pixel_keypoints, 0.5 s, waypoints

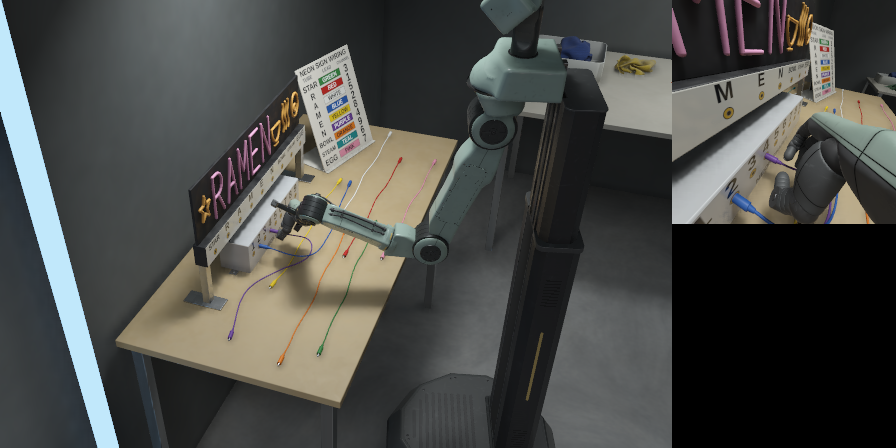R -167 22 2308, -48 63 61, 18 -60 77, 10, tips 22 36 129, 23 77 131, 8 52 89, -14 48 80. Base. Camera 2305, 0 -81 -59

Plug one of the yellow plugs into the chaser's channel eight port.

R462479491445529482443517486t500500500i500500500m500500500r500500500
